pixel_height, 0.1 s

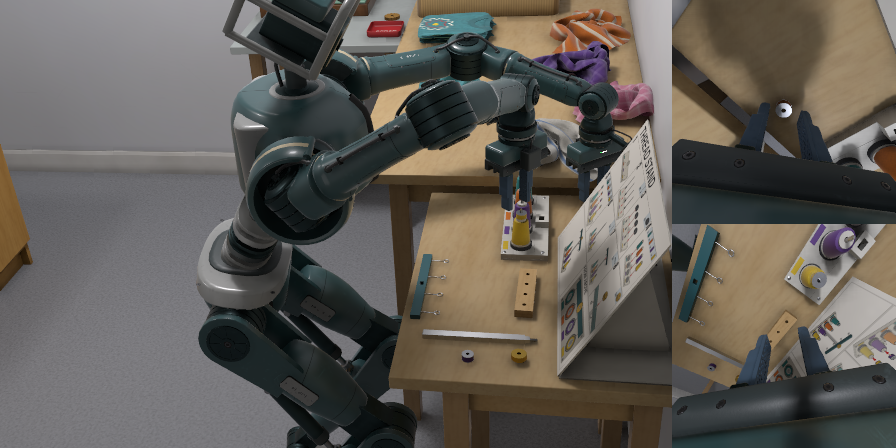R 251 857 1460, 0 100 -1, 81 0 59, 34. L 448 987 1680, 0 100 1, -90 1 -43, 34. Base. Camera 1021, -5 52 86, 100 9 0

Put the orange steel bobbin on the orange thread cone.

R515198164 L592193031 B500500500
